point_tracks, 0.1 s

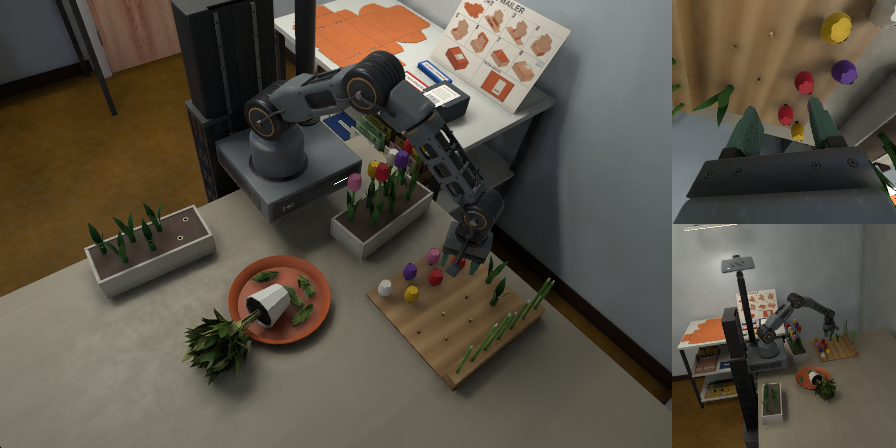R 291 90 1134, -5 63 77, -94 -29 17, 57. Base. Camera 1058, 5 -64 -77
0: (472.0, 229.3, 1.041)
1: (474.2, 265.9, 1.127)
2: (441.9, 255.9, 1.141)
base: (0.000, 0.000, 0.000)

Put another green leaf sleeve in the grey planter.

0: (494.3, 226.9, 1.057)
1: (494.8, 263.6, 1.142)
2: (462.8, 253.1, 1.157)
